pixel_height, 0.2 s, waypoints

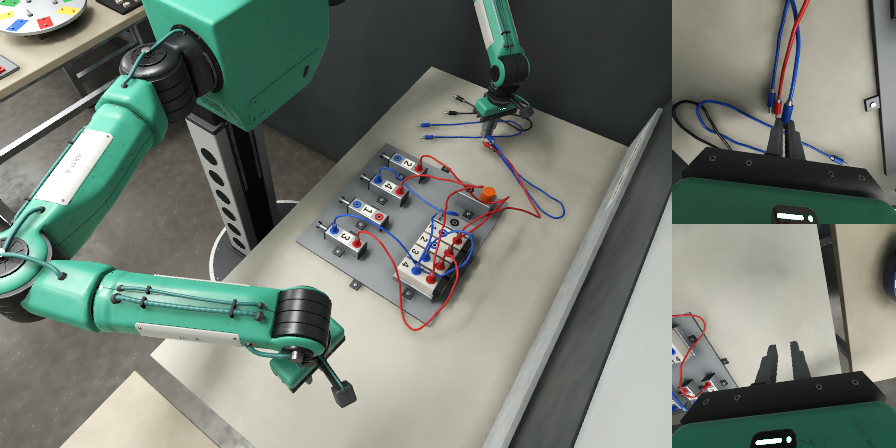R -43 742 219, 2 100 0, -69 1 -72, 20. L 429 899 943, 0 100 1, -93 0 -36, 5. Base. Camera 956, 0 82 57, 100 1 0

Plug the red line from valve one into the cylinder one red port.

R312369214 L478134057500472501496 B500500500
